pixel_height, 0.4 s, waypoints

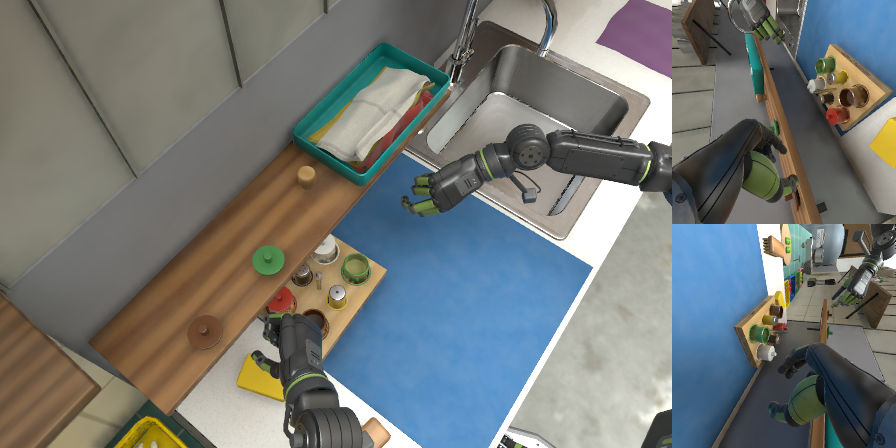R 162 862 541, -61 66 44, -58 0 -81, 43, tips 15 18 125, 24 75 125, 6 76 125, -10 40 66, -21 39 60. L -103 769 219, -73 61 30, -37 0 -93, 21, tips 15 -22 124, 15 -72 125, 6 -43 74, -10 -41 66, -21 -39 60. Base. Camera 1038, 0 88 48, 100 0 0

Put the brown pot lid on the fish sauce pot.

R416191175500500500501t500500500i500500500m500500500r500500499l500500500 L241339286500500500499t500500500i500500500m500500500r500500499l500500500 B500500500
